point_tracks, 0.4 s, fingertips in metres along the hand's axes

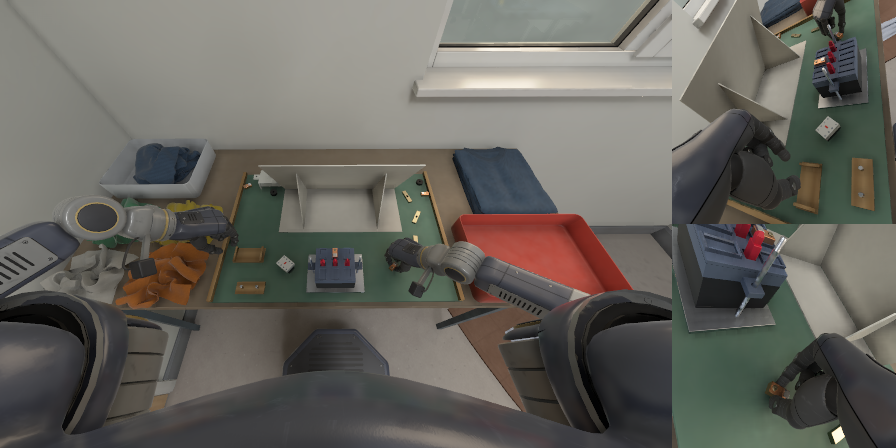R 178 127 685, 0 53 85, -67 -63 39, 2, tips 15 35 125, 16 60 125, 6 43 74, -10 40 66, -22 39 59. L -266 54 539, 0 52 85, -82 49 -30, 9, tips 15 -30 125, 15 -64 126, 6 -43 74, -10 -40 66, -22 -40 59. Base. Head 0 58. Camera 1473, 0 -53 -85
0: (403.4, 247.4, 0.583)
1: (395.9, 267.1, 0.681)
2: (390.4, 262.1, 0.689)
3 thumb: (0.015, 0.035, 0.125)
4 index: (0.016, 0.060, 0.125)
5 middle: (0.006, 0.043, 0.074)
6 ring: (-0.010, 0.040, 0.066)
7 little: (-0.022, 0.039, 0.059)
10: (198.9, 218.2, 0.437)
11: (218.6, 248.4, 0.534)
12: (230.4, 242.1, 0.543)
13 thumb: (0.015, -0.030, 0.125)
14 index: (0.015, -0.064, 0.126)
15 middle: (0.006, -0.043, 0.074)
16 ring: (-0.010, -0.040, 0.066)
17 little: (-0.022, -0.040, 0.059)
base: (0.000, 0.000, 0.000)
head: (-0.002, 1.014)

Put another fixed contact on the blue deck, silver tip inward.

0: (406.3, 241.2, 0.553)
1: (398.0, 262.4, 0.651)
2: (392.3, 258.1, 0.658)
3 thumb: (0.016, 0.042, 0.122)
4 index: (0.017, 0.053, 0.123)
5 middle: (0.006, 0.044, 0.069)
6 ring: (-0.010, 0.040, 0.061)
7 little: (-0.020, 0.039, 0.055)
10: (198.8, 218.2, 0.437)
11: (218.5, 248.5, 0.534)
12: (230.4, 242.1, 0.543)
13 thumb: (0.016, -0.029, 0.125)
16 ring: (-0.010, -0.041, 0.065)
